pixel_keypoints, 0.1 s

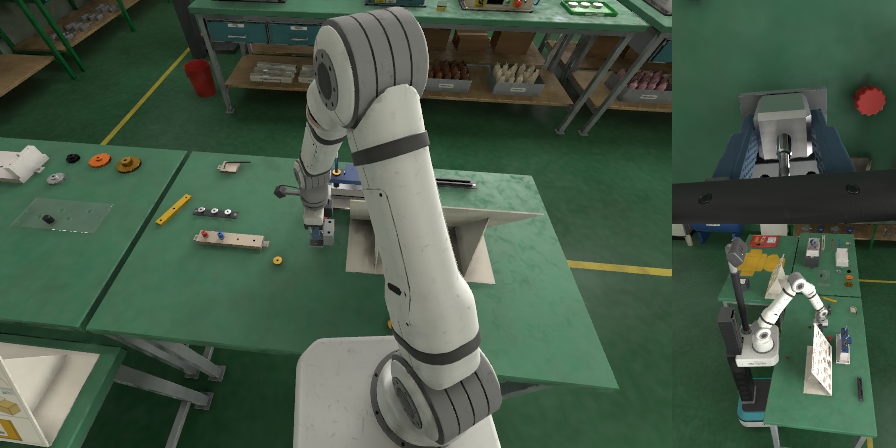R -54 15 842, 0 60 80, 6 -80 60, 40. Base. Head -2 53. Camera 764, 0 -60 -80

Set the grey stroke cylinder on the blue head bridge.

R478433465481490472479469466 B500500500 E501500
